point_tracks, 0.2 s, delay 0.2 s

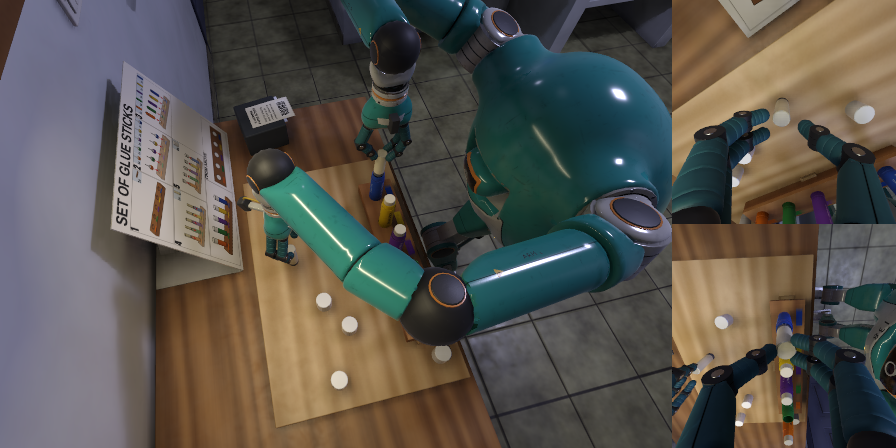R 92 -145 753, 2 49 87, 97 -22 10, 13, tips 0 -15 145, 12 15 146, -12 14 146. L -96 38 761, 1 49 87, 34 -82 46, 31, tips 0 24 146, 12 -24 147, -12 -23 146. Base. Camera 780, -1 -49 -87
0: (386.4, 106.4, 0.649)
1: (372.5, 153.2, 0.752)
2: (388.0, 150.0, 0.755)
3: (0.000, -0.015, 0.145)
4: (0.012, 0.015, 0.146)
5: (-0.012, 0.014, 0.146)
10: (280.6, 211.4, 0.657)
11: (293.3, 231.4, 0.773)
12: (283.4, 252.2, 0.750)
13: (0.000, 0.024, 0.146)
14: (0.012, -0.024, 0.147)
15: (-0.012, -0.023, 0.146)
base: (0.000, 0.000, 0.000)

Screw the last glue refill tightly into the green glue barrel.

0: (386.1, 108.2, 0.652)
1: (375.4, 153.9, 0.756)
2: (384.8, 152.0, 0.758)
3: (0.000, -0.003, 0.140)
4: (0.012, 0.005, 0.142)
5: (-0.012, 0.003, 0.142)
10: (280.6, 211.3, 0.657)
11: (293.3, 231.2, 0.773)
12: (283.3, 252.3, 0.749)
13: (0.000, 0.025, 0.145)
